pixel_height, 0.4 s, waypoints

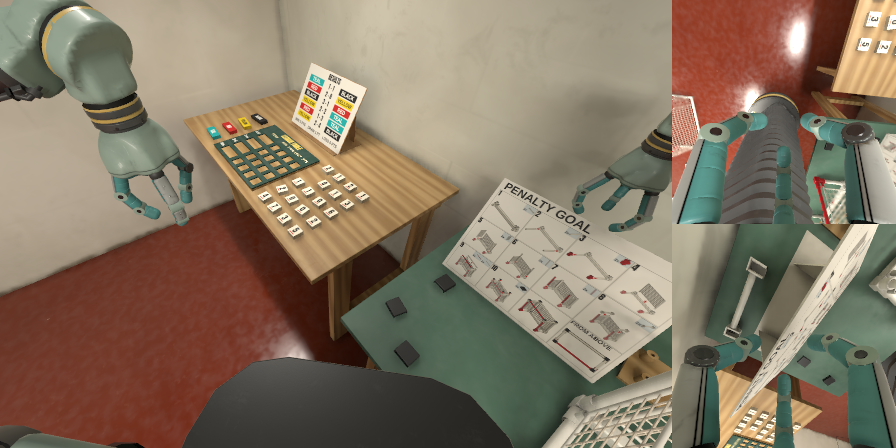R 570 414 429, 0 100 0, -79 0 -61, 59, tips 0 -38 146, 33 19 146, -33 19 147. L -272 316 339, 0 100 0, 29 0 96, 44, tips 0 30 147, 26 -15 147, -26 -15 147. Base. Head 8 46. Camera 714, 0 72 69, 100 0 0

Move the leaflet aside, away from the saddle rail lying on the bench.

R587227254500501499500t500500500i500500500m500500500 L172207398500500500499t500500500i500500499m500500500 B500500500
